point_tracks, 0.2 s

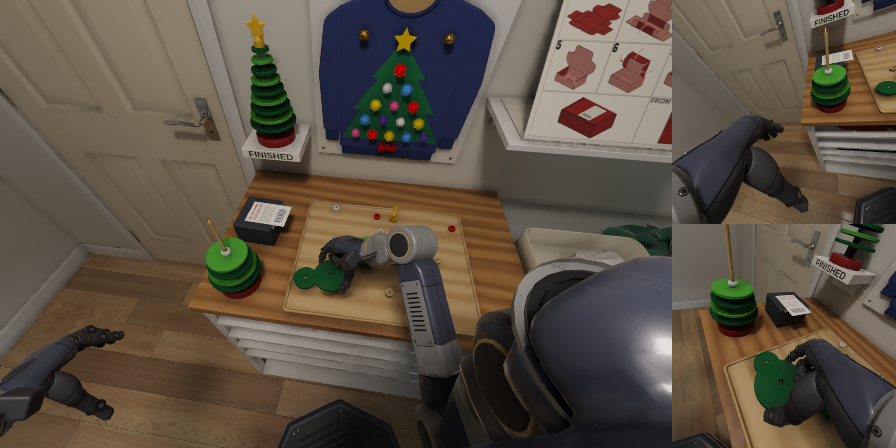R -10 118 644, -33 75 57, -53 -65 54, 52, tips 15 1 125, 15 92 126, 6 43 69, -10 40 61, -21 40 55. L -364 237 439, 24 55 80, 37 71 -60, 96, tips 15 12 123, 21 -106 124, 4 -106 125, -13 -107 122, -28 -104 102. Base. Head -22 50. Camera 656, 0 -64 -77
0: (349.2, 236.2, 0.575)
1: (339.0, 284.6, 0.624)
2: (323.1, 261.8, 0.663)
3: (0.015, 0.001, 0.125)
4: (0.015, 0.092, 0.126)
5: (0.006, 0.043, 0.069)
6: (-0.010, 0.040, 0.061)
7: (-0.021, 0.040, 0.055)
10: (22.3, 359.6, 0.343)
11: (103.8, 411.1, 0.404)
12: (112.8, 336.1, 0.473)
13: (0.015, 0.012, 0.123)
14: (0.021, -0.106, 0.124)
15: (0.004, -0.106, 0.125)
16: (-0.013, -0.107, 0.122)
17: (-0.028, -0.104, 0.102)
base: (0.000, 0.000, 0.000)
head: (-0.384, 0.872)

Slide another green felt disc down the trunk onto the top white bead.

0: (338.6, 220.7, 0.545)
1: (326.9, 270.3, 0.598)
2: (314.3, 251.8, 0.630)
3: (0.015, 0.014, 0.125)
4: (0.015, 0.079, 0.127)
5: (0.006, 0.043, 0.067)
6: (-0.010, 0.041, 0.058)
7: (-0.021, 0.040, 0.053)
10: (22.2, 359.5, 0.343)
11: (103.7, 411.0, 0.404)
12: (112.7, 336.0, 0.474)
